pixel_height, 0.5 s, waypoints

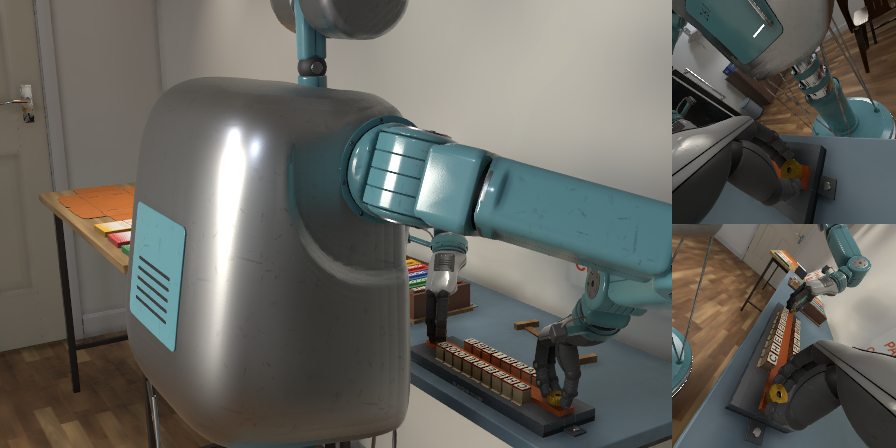R 306 543 1139, -1 100 2, -27 -3 96, 23, tips 15 27 124, 24 65 125, 6 66 124. L 164 543 1393, 0 100 -3, 18 3 98, 23, tips 14 -28 124, 24 -66 126, 7 -66 125. Base. Camera 589, -1 24 97, 100 3 0

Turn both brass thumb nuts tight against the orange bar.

R558393045499598499485t500508498i499495499m500498500 L437331045500590500485t501490498i499505498m500503499 B500500500
